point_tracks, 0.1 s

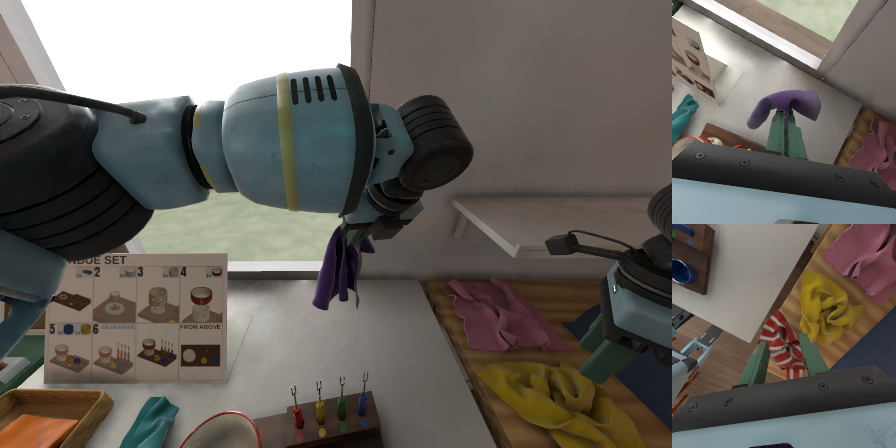R 344 177 299, -1 88 48, 69 -34 63, 42. L 35 22 402, -27 49 83, 93 -7 35, 2. Base. Head 0 29. Camera 576, 0 -88 -48
0: (654.7, 289.4, 0.242)
1: (593.8, 373.4, 0.279)
2: (592.1, 340.1, 0.319)
10: (384.7, 195.7, 0.303)
11: (359.9, 234.9, 0.406)
12: (348.6, 236.1, 0.398)
base: (0.000, 0.000, 0.000)
head: (0.000, 0.499)

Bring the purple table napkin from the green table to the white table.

10: (391.9, 210.8, 0.326)
11: (363.7, 244.3, 0.427)
12: (354.6, 245.8, 0.419)
head: (0.003, 0.500)
